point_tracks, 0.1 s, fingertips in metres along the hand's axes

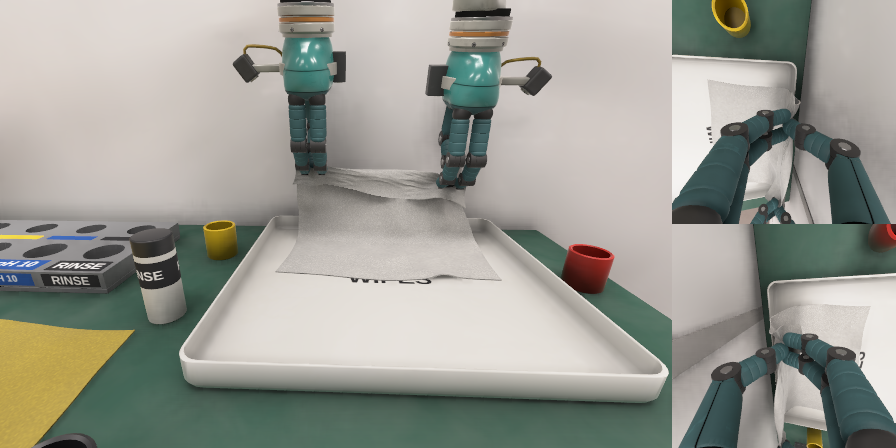R 151 -62 421, 1 85 53, -3 53 -85, 0, tips 0 -4 141, 12 7 145, -12 5 145. L -30 -78 425, 1 85 52, 4 -52 85, 0, tips 0 7 142, 12 -1 145, -12 -2 144. Base. Head 0 20. Camera 1001, 0 -94 -34
0: (469.0, 75.9, 0.357)
1: (447.9, 172.8, 0.429)
2: (452.0, 179.0, 0.412)
3 thumb: (0.000, -0.004, 0.141)
4 index: (0.012, 0.007, 0.145)
5 middle: (-0.012, 0.005, 0.145)
10: (307.6, 62.7, 0.362)
11: (313.0, 161.0, 0.433)
12: (311.4, 166.5, 0.416)
13 thumb: (0.000, 0.007, 0.142)
14 index: (0.012, -0.001, 0.145)
15 middle: (-0.012, -0.002, 0.144)
base: (0.000, 0.000, 0.000)
head: (-0.001, 0.350)

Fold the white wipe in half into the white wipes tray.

0: (467.5, 86.2, 0.364)
1: (446.4, 177.5, 0.441)
2: (450.2, 184.4, 0.425)
3 thumb: (0.000, 0.017, 0.128)
4 index: (0.012, -0.013, 0.134)
5 middle: (-0.012, -0.015, 0.134)
10: (307.4, 74.2, 0.372)
11: (313.0, 166.3, 0.448)
12: (311.5, 172.6, 0.432)
13 thumb: (0.000, -0.015, 0.128)
14 index: (0.012, 0.019, 0.133)
15 middle: (-0.012, 0.016, 0.134)
